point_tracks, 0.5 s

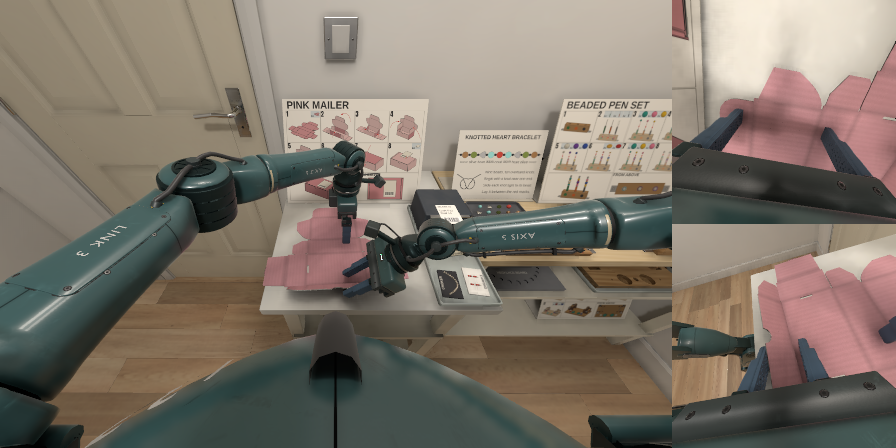R 30 130 498, -71 50 50, 0 -71 71, 40. L 27 -1 645, 1 70 72, 0 72 -70, 109. Base. Head 0 46. Camera 477, 0 -70 -72
0: (393.6, 258.4, 0.439)
1: (349.0, 293.8, 0.477)
2: (347.8, 269.7, 0.519)
10: (345.7, 189.2, 0.558)
11: (345.3, 240.0, 0.600)
12: (343.9, 207.6, 0.690)
base: (0.000, 0.000, 0.000)
head: (-0.001, 0.802)

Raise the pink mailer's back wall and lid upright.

0: (393.4, 258.9, 0.441)
1: (349.0, 294.1, 0.479)
2: (347.8, 270.1, 0.522)
10: (349.2, 194.4, 0.549)
11: (347.7, 245.8, 0.590)
12: (347.6, 212.1, 0.680)
